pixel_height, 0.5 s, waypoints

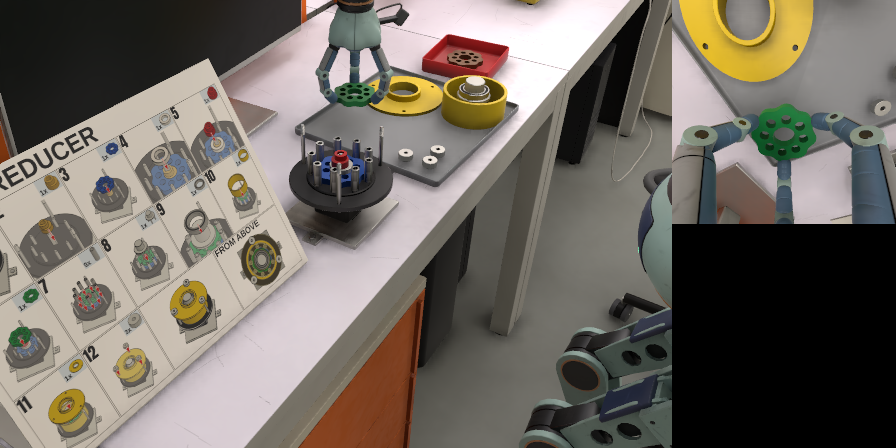R 31 586 1134, 0 100 0, -4 0 -100, 67, tips 0 -40 147, 37 21 146, -36 21 146. Base. Camera 657, 0 61 79, 100 0 0

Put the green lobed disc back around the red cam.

R345079170500512500485t500509498i489494498m511494498
